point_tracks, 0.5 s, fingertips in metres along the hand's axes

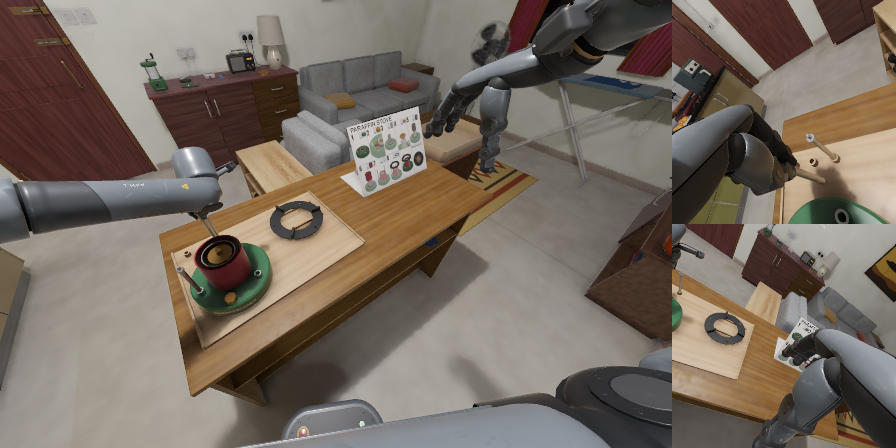R 195 -126 357, 0 68 73, -36 -68 63, 96, tips 17 -13 122, 29 106 123, 6 107 125, -18 107 121. L -396 -30 658, -5 71 70, 88 36 -30, 0, tips 17 -39 123, 24 -48 124, 6 -58 124, -13 -42 57. Camera 660, 0 -68 -73
0: (497.6, 50.1, 0.269)
1: (486.3, 162.6, 0.320)
2: (433.9, 128.9, 0.394)
3 thumb: (0.017, -0.013, 0.122)
4 index: (0.029, 0.106, 0.123)
5 middle: (0.006, 0.107, 0.125)
6 ring: (-0.018, 0.107, 0.121)
10: (182.7, 178.1, 0.574)
11: (202.6, 214.1, 0.655)
12: (197.8, 211.8, 0.661)
13 thumb: (0.017, -0.039, 0.123)
14 index: (0.024, -0.048, 0.124)
15 middle: (0.006, -0.058, 0.124)
16 ring: (-0.013, -0.042, 0.057)

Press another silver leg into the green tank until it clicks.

0: (497.5, 50.1, 0.269)
1: (486.2, 162.5, 0.320)
2: (433.9, 128.8, 0.394)
10: (198.9, 179.5, 0.560)
11: (215.4, 217.4, 0.637)
12: (209.7, 215.5, 0.641)
13 thumb: (0.020, -0.061, 0.113)
14 index: (0.023, -0.039, 0.119)
15 middle: (0.006, -0.044, 0.117)
